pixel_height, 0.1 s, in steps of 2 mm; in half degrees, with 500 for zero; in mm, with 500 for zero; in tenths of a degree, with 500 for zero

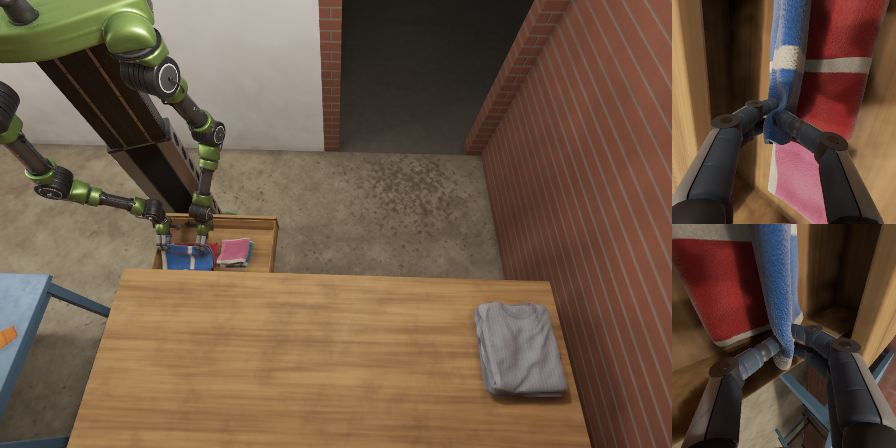R -798 1556 673, -6 79 -61, 0 -61 -80, 3, tips 0 -9 143, 12 11 146, -12 12 146. L -624 1557 672, -20 78 -59, 0 60 80, 0, tips 0 0 143, 12 -14 149, -12 -21 145. Base. Camera 2293, 0 89 46, 100 0 0

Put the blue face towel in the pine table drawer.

R167244362504501500497t500523487i500482491m500479490 L203244363504500500499t500478485i500532484m500510497 B500500500
